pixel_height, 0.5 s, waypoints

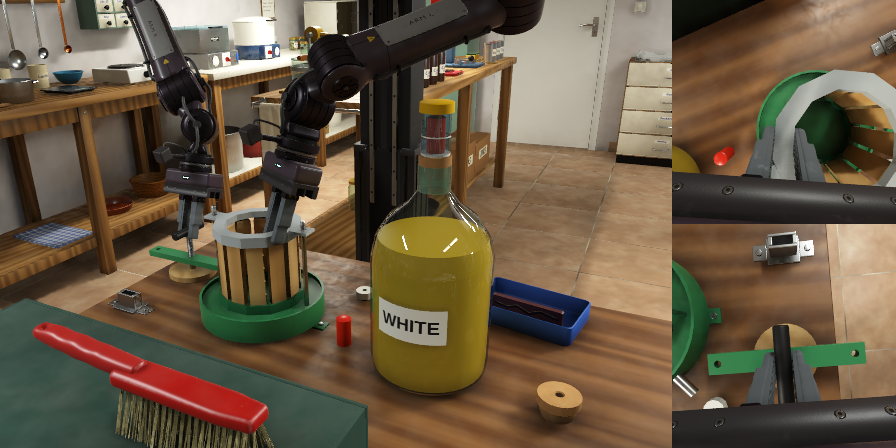R -304 420 1078, -15 94 -30, -88 1 47, 16. L -106 341 861, -29 94 -18, -53 0 85, 18. Base. Camera 511, -1 36 93, 100 3 0

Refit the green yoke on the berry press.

R187231091500500500491 L274235165500500500490 B500500500
